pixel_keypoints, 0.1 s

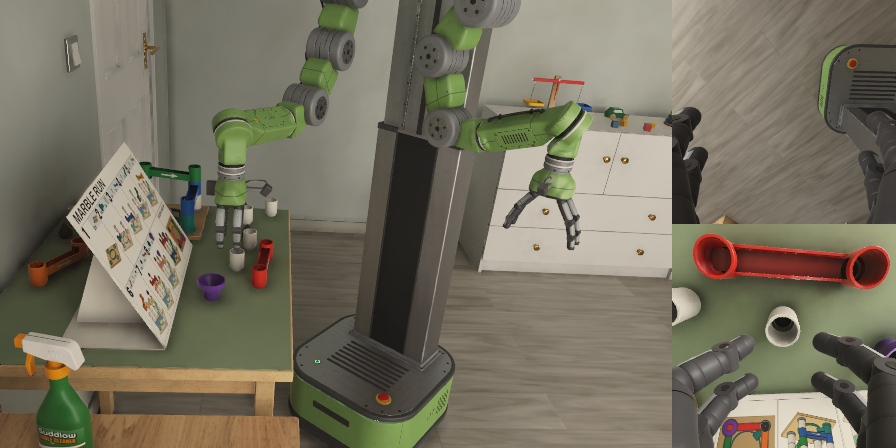R -244 30 1356, -9 91 41, 8 42 -91, 45, tips 18 -30 146, 18 31 146, -18 31 147, -18 -31 147. L 468 17 1346, -9 91 41, -79 -31 52, 126, tips 18 74 147, 18 -74 147, -18 -74 147, -18 74 147. Base. Camera 688, 9 -91 -41

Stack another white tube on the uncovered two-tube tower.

R395449502395511504393532499t500500500i500501500m500500500r500500500 L715436500 B500500500
